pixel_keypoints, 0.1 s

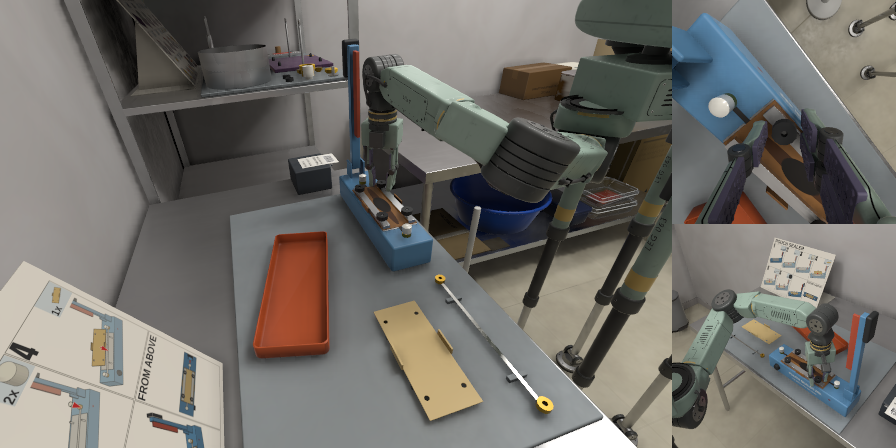R 113 -110 836, 6 83 55, 91 18 -37, 34. Base. Camera 1281, -6 -83 -55

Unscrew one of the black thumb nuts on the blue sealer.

R545363500536429509553438491 B500500500
